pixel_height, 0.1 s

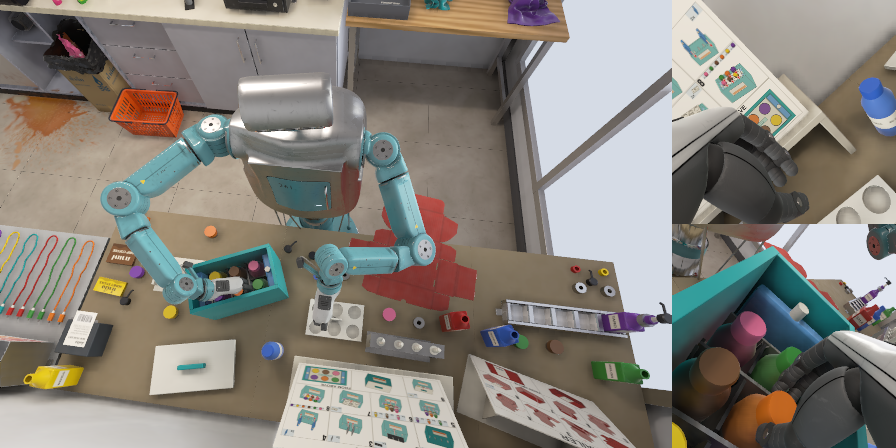R -338 1048 190, 0 100 -1, 98 0 20, 29, tips 15 24 124, 21 67 125, 4 68 125. L -47 943 104, 0 100 0, 13 0 99, 18, tips 15 -31 124, 21 -63 125, 4 -63 125. Base. Camera 1205, -1 93 38, 100 1 0

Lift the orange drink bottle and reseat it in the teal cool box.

R238289153500500500486t501500500i500499500m500499500 L322312262500500500501t500500500i500500500m500500500 B500500500
